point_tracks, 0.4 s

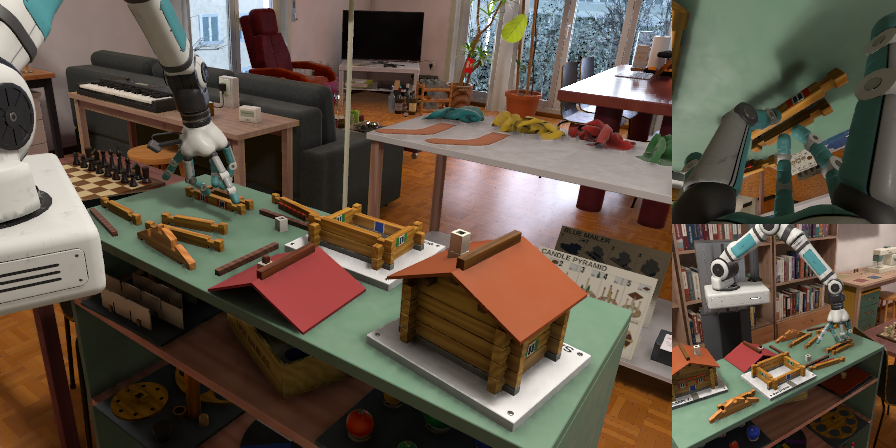R -272 -85 1269, 10 84 53, 60 -48 64, 22, tips 0 -19 147, 113 -37 129, 11 15 146, -11 16 146, -112 -37 129. Base. Camera 470, 3 -92 -39
0: (199.9, 134.6, 1.205)
1: (205.0, 188.9, 1.256)
2: (219.0, 180.6, 1.283)
3: (0.000, -0.019, 0.147)
4: (0.113, -0.037, 0.129)
5: (0.011, 0.015, 0.146)
6: (-0.011, 0.016, 0.146)
7: (-0.112, -0.037, 0.129)
base: (0.000, 0.000, 0.000)

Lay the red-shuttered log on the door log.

0: (200.9, 142.4, 1.212)
1: (205.9, 196.1, 1.262)
2: (219.8, 187.7, 1.289)
3: (0.000, -0.018, 0.147)
4: (0.113, -0.036, 0.129)
5: (0.011, 0.015, 0.147)
6: (-0.011, 0.016, 0.147)
7: (-0.113, -0.037, 0.129)
